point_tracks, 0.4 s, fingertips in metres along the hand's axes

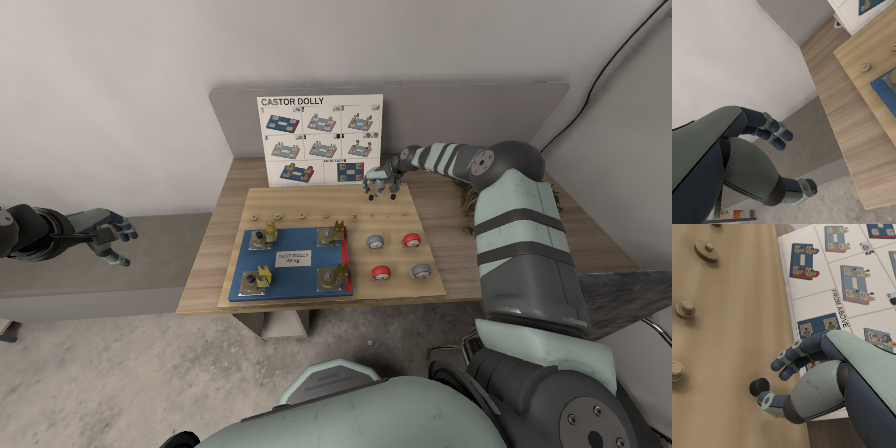R 127 -112 783, 0 61 79, -80 -48 37, 23, tips 13 22 104, 20 58 105, 5 58 105, -8 34 55. L -375 42 400, 0 61 79, 39 73 -56, 45, tips 12 -10 105, 19 -68 105, 5 -68 106, -8 -34 55. Base. Camera 593, 0 -61 -79
0: (376.3, 162.7, 0.688)
1: (376.6, 193.7, 0.775)
2: (365.9, 188.4, 0.791)
3 thumb: (0.013, 0.022, 0.104)
4 index: (0.020, 0.058, 0.105)
5 middle: (0.005, 0.058, 0.105)
6 ring: (-0.008, 0.034, 0.055)
10: (59.3, 200.0, 0.305)
11: (122.3, 261.5, 0.381)
12: (127.2, 232.9, 0.418)
13 thumb: (0.012, -0.010, 0.105)
14 index: (0.019, -0.068, 0.105)
15 middle: (0.005, -0.068, 0.106)
16 ring: (-0.008, -0.034, 0.055)
base: (0.000, 0.000, 0.000)

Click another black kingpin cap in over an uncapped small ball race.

0: (375.4, 167.5, 0.702)
1: (374.7, 196.8, 0.790)
2: (366.4, 192.7, 0.803)
3 thumb: (0.013, 0.027, 0.104)
4 index: (0.020, 0.053, 0.105)
5 middle: (0.005, 0.053, 0.105)
6 ring: (-0.009, 0.034, 0.056)
10: (59.1, 200.0, 0.305)
11: (122.2, 261.7, 0.381)
12: (127.2, 232.9, 0.418)
13 thumb: (0.012, -0.010, 0.104)
14 index: (0.020, -0.068, 0.105)
